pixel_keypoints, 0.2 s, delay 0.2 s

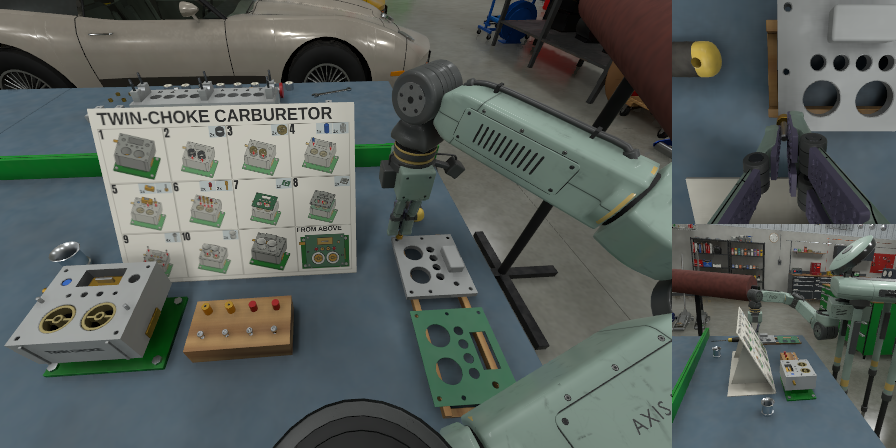R 121 1 556, 0 71 70, 6 70 -71, 5. Base. Head 13 45. Camera 1317, 0 -71 -70

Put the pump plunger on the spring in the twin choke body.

R573413484561488483564499490 B500500500
